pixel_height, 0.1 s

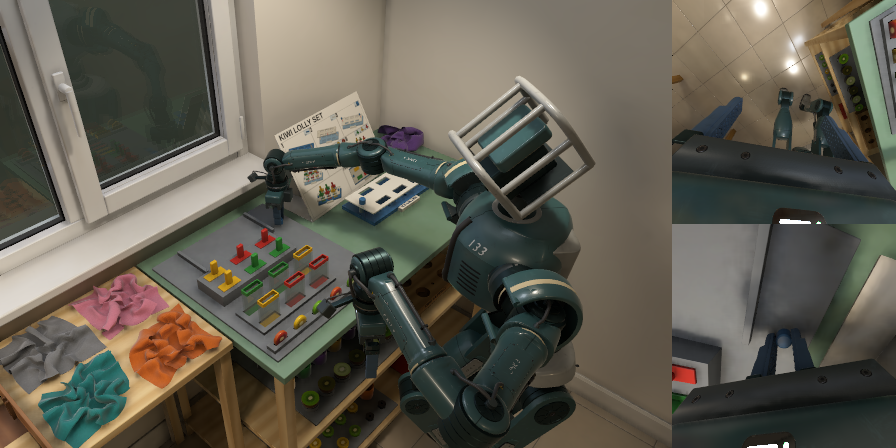R -175 1109 1506, 0 100 0, 19 0 98, 21. L 66 886 778, 0 100 0, -7 0 100, 110. Base. Camera 1136, 0 60 80, 100 0 0

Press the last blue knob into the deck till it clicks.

R278217026500500500479 B500500500
